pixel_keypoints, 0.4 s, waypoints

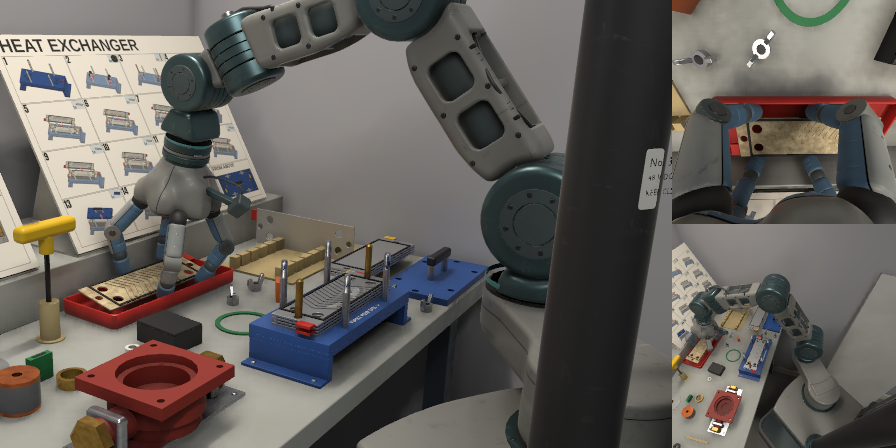R -229 62 1030, -24 90 36, -95 -14 -29, 83, tips 0 -50 157, 50 0 157, 0 52 157, -52 0 157. Base. Camera 369, 5 -96 -26

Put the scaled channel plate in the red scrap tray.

R344444499372574502284558498t500492500i508500500m500508500r493500500 B500500500
